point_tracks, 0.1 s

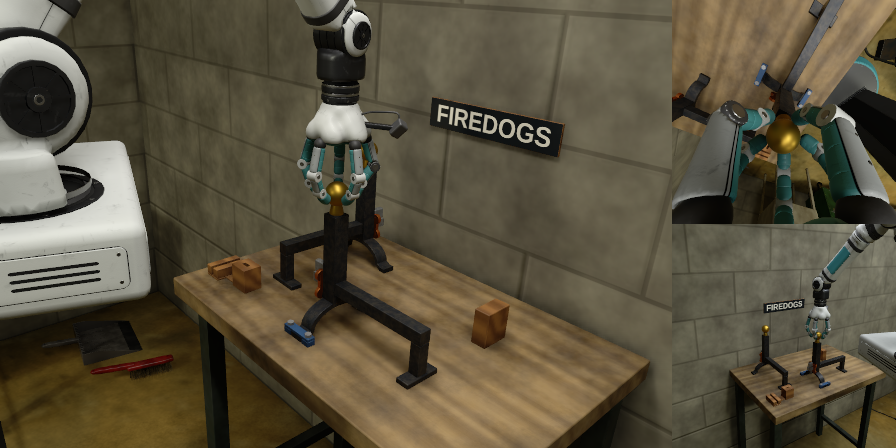R 2 -54 985, -3 92 38, -97 7 -25, 45, tips 0 -31 146, 27 -9 147, 17 23 146, -19 25 146, -29 -9 146. Base. Camera 582, 3 -92 -38
0: (338.4, 119.0, 0.939)
1: (354.5, 189.4, 0.993)
2: (317.0, 191.6, 0.977)
3: (0.000, -0.031, 0.146)
4: (0.027, -0.009, 0.147)
5: (0.017, 0.023, 0.146)
6: (-0.019, 0.025, 0.146)
7: (-0.029, -0.009, 0.146)
base: (0.000, 0.000, 0.000)

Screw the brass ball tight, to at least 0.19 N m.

0: (338.7, 119.1, 0.939)
1: (354.4, 189.4, 0.993)
2: (317.6, 191.6, 0.977)
3: (0.000, -0.032, 0.146)
4: (0.021, -0.007, 0.147)
5: (0.013, 0.019, 0.146)
6: (-0.019, 0.026, 0.146)
7: (-0.030, -0.010, 0.146)
